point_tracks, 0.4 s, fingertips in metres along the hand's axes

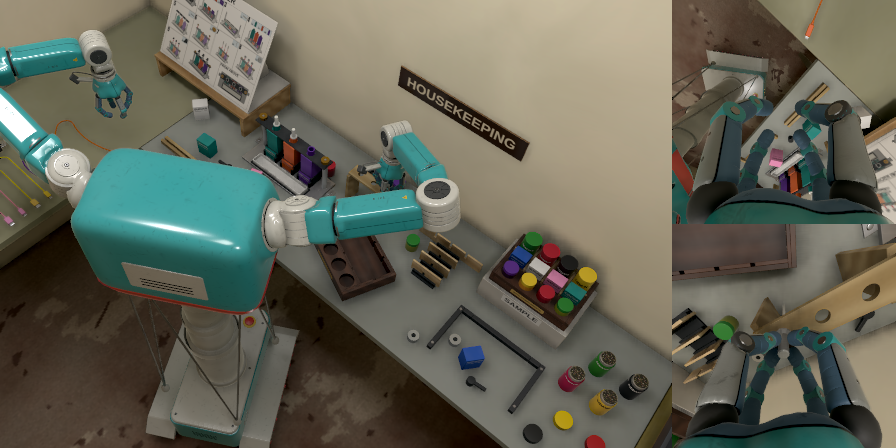R 148 -106 1756, -4 56 83, 45 -73 52, 12, tips 0 -13 123, 14 0 123, 0 13 124, -13 0 124. L -611 -320 1725, -3 57 82, -67 -63 41, 35, tips 0 24 123, 24 0 123, 0 -24 123, -24 0 123. Base. Camera 1545, 4 -56 -83
0: (391.7, 158.4, 1.656)
1: (384.6, 189.7, 1.747)
2: (389.1, 181.7, 1.764)
3 thumb: (0.000, -0.013, 0.123)
4 index: (0.014, 0.000, 0.123)
5 middle: (0.000, 0.013, 0.124)
6 ring: (-0.013, 0.000, 0.124)
10: (104.6, 75.9, 1.626)
11: (111.4, 103.2, 1.736)
12: (121.7, 114.1, 1.714)
13 thumb: (0.000, 0.024, 0.123)
14 index: (0.024, 0.000, 0.123)
15 middle: (0.000, -0.024, 0.123)
16 ring: (-0.024, 0.000, 0.123)
base: (0.000, 0.000, 0.000)

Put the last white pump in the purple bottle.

0: (391.5, 158.5, 1.656)
1: (385.3, 188.3, 1.750)
2: (388.1, 183.3, 1.761)
3 thumb: (0.000, -0.007, 0.121)
4 index: (0.003, 0.000, 0.120)
5 middle: (0.000, 0.002, 0.119)
6 ring: (-0.003, 0.000, 0.120)
10: (104.6, 75.9, 1.626)
11: (111.4, 103.3, 1.736)
12: (121.7, 114.1, 1.713)
